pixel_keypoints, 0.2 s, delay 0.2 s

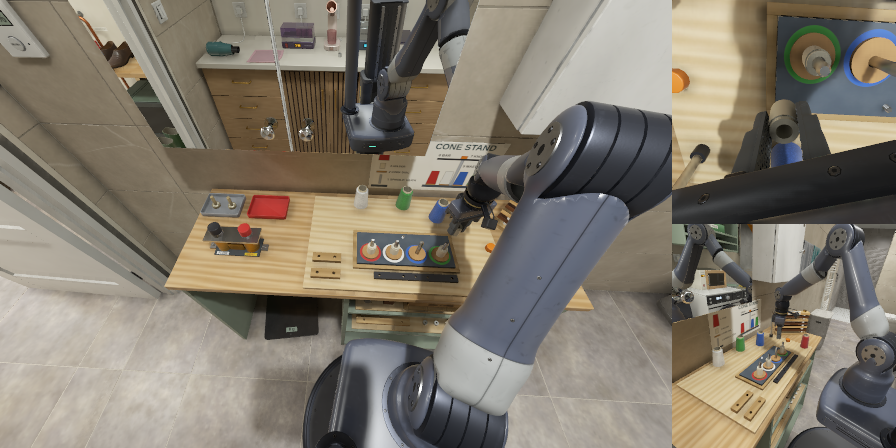R 359 15 745, 0 60 80, -96 23 -17, 25. Base. Camera 718, 0 -60 -80

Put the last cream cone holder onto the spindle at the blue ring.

R610471449600510455589515456 B500500500
